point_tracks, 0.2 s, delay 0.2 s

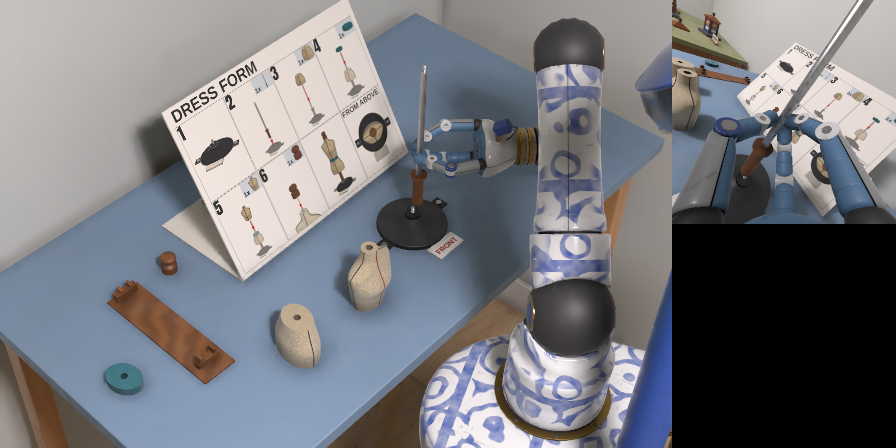R 135 -115 1735, -100 5 -5, -7 -69 72, 5, tips 0 -16 146, 6 4 146, -6 4 146. Base. Camera 1288, 0 -72 -70
0: (495.2, 146.8, 1.741)
1: (421.1, 155.3, 1.726)
2: (419.1, 145.4, 1.744)
3: (0.000, -0.016, 0.146)
4: (0.006, 0.004, 0.146)
5: (-0.006, 0.004, 0.146)
base: (0.000, 0.000, 0.000)

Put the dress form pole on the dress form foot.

0: (494.6, 147.6, 1.742)
1: (420.3, 155.5, 1.729)
2: (418.7, 147.1, 1.744)
3: (0.000, -0.008, 0.142)
4: (-0.003, -0.002, 0.140)
5: (0.004, -0.002, 0.139)
